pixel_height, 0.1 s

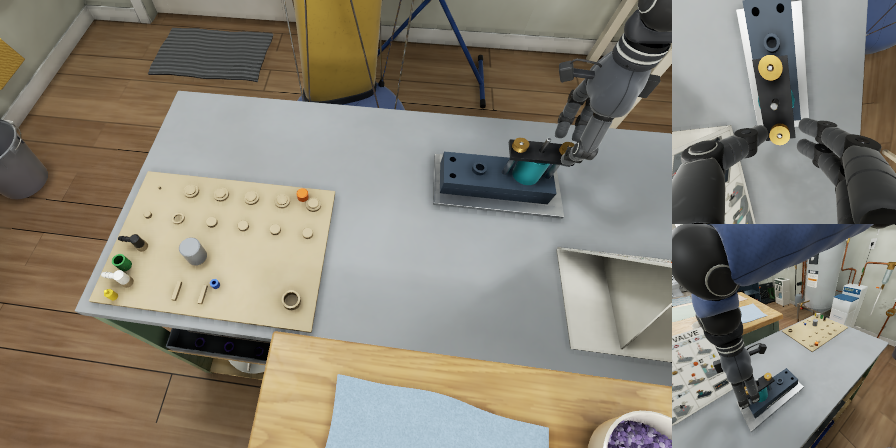R 411 556 470, 1 100 -1, 31 0 95, 39, tips 0 -33 177, 15 28 178, -15 29 178. Base. Camera 704, -2 88 48, 100 2 0

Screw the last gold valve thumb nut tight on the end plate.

R571141147500500500498t500503499i500500500m500500500 B500500500
